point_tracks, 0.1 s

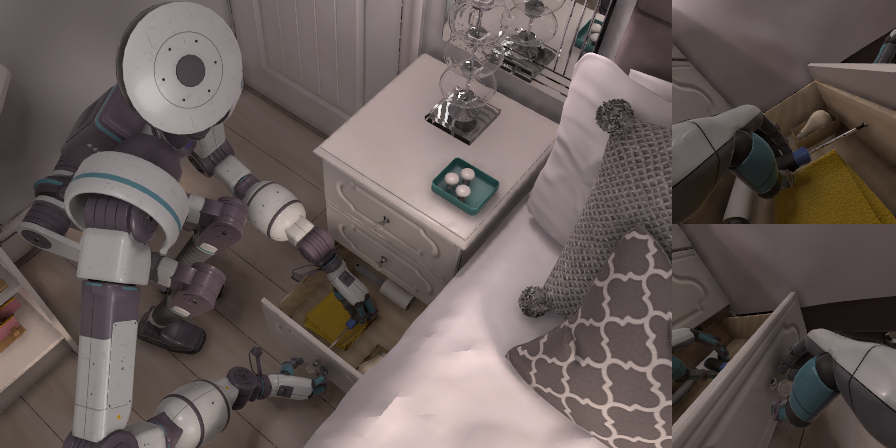R -73 403 1953, 31 -21 93, 88 44 -19, 46, tips 21 25 153, 34 92 155, 9 91 154. L 65 263 2036, 22 68 69, -75 -34 57, 25, tips 21 -34 153, 33 -78 155, 9 -80 154. Base. Camera 2018, -3 -57 -82
0: (293.1, 385.6, 1.842)
1: (298.5, 361.5, 1.959)
2: (319.1, 373.0, 1.946)
3: (0.021, 0.025, 0.153)
4: (0.034, 0.092, 0.155)
5: (0.009, 0.091, 0.154)
10: (348.6, 287.6, 1.952)
11: (351.4, 310.0, 2.048)
12: (363.2, 316.3, 2.023)
13: (0.021, -0.034, 0.153)
14: (0.033, -0.078, 0.155)
15: (0.009, -0.080, 0.154)
base: (0.000, 0.000, 0.000)

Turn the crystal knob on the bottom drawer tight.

0: (293.0, 384.7, 1.846)
1: (299.4, 359.6, 1.962)
2: (320.1, 370.7, 1.948)
3: (0.022, 0.024, 0.153)
4: (0.034, 0.091, 0.154)
10: (348.3, 288.0, 1.952)
11: (353.0, 311.4, 2.044)
12: (360.9, 315.6, 2.027)
13: (0.026, -0.073, 0.138)
14: (0.031, -0.062, 0.149)
15: (0.008, -0.063, 0.147)
